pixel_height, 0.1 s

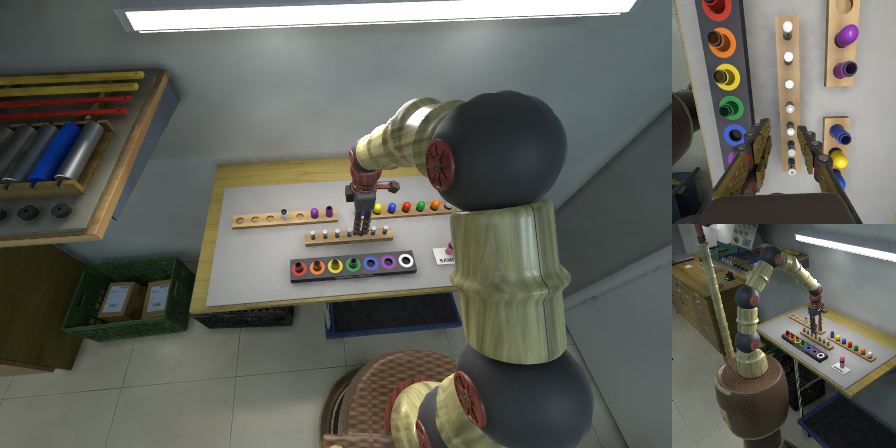R 74 744 493, 0 100 -2, -9 2 100, 38. Camera 860, 0 83 55, 100 0 0

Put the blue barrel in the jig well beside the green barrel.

R361211109501500500500
